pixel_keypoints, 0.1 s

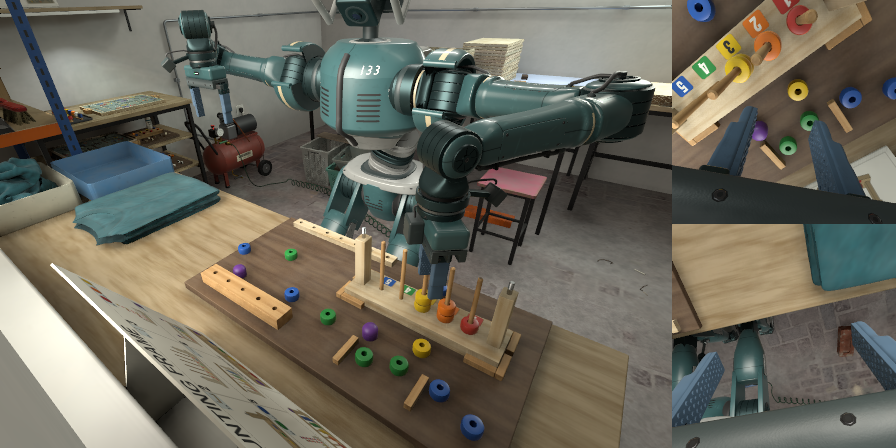R -323 -288 960, 3 85 52, -79 -30 53, 110. L 145 85 560, 3 85 53, 6 52 -85, 46. Base. Camera 530, -3 -85 -52

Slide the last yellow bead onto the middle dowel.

R368263500 L600515509603632511580591505 B500500500
